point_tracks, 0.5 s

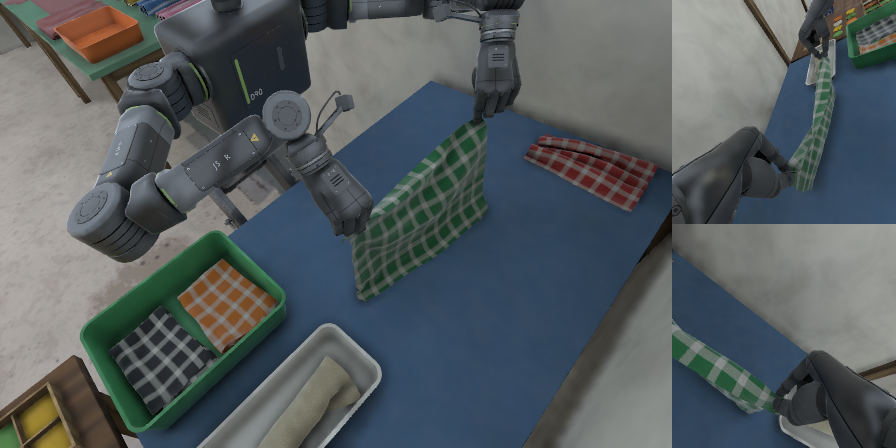R 32 5 649, 12 61 79, 69 52 -50, 0, tips 15 37 125, 17 52 126, 6 44 64, -10 42 57, -22 41 52. L 287 -214 746, 11 61 79, 12 -79 60, 0, tips 16 -40 125, 17 -51 126, 6 -45 64, -10 -42 57, -21 -42 52. Base. Camera 740, -12 -61 -79
0: (347.2, 177.7, 0.555)
1: (349.4, 222.9, 0.654)
2: (357.6, 228.9, 0.644)
3: (0.015, 0.037, 0.125)
4: (0.017, 0.052, 0.126)
5: (0.006, 0.044, 0.064)
6: (-0.010, 0.042, 0.057)
7: (-0.022, 0.041, 0.052)
10: (490.3, 60.1, 0.652)
11: (476.9, 113.8, 0.752)
12: (478.0, 120.0, 0.740)
13: (0.016, -0.040, 0.125)
14: (0.017, -0.051, 0.126)
15: (0.006, -0.045, 0.064)
16: (-0.010, -0.042, 0.057)
17: (-0.021, -0.042, 0.052)
base: (0.000, 0.000, 0.000)

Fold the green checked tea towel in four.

0: (380.0, 179.2, 0.497)
1: (376.6, 228.7, 0.596)
2: (386.3, 235.1, 0.587)
3: (0.015, 0.046, 0.123)
4: (0.018, 0.042, 0.122)
5: (0.006, 0.045, 0.064)
7: (-0.021, 0.041, 0.053)
10: (520.3, 46.2, 0.604)
11: (500.5, 105.7, 0.704)
12: (504.7, 112.0, 0.692)
13: (0.016, -0.049, 0.121)
14: (0.018, -0.043, 0.123)
